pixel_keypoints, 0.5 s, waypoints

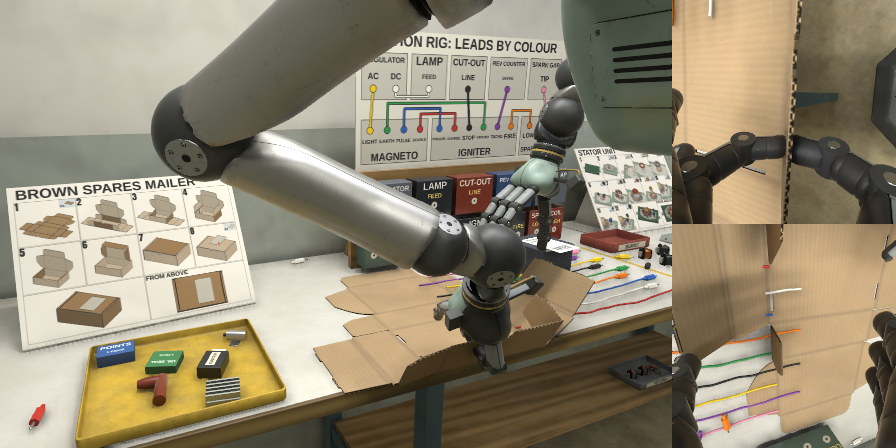R 350 21 899, -31 95 9, -85 -23 -48, 126, tips 0 -74 145, 23 72 147, 0 72 147, -23 72 147. L 217 195 733, 13 67 73, 32 67 -67, 0, tips 0 11 128, 23 -79 145, 0 -5 130, -23 -78 145. Base. Camera 416, -1 -97 -25

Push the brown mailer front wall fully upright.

R678442457680536471650539458t500515499i500481499m500481499r500480500 L648609479645685477637665482t500504500i500499500m500496500r500500500 B500500500
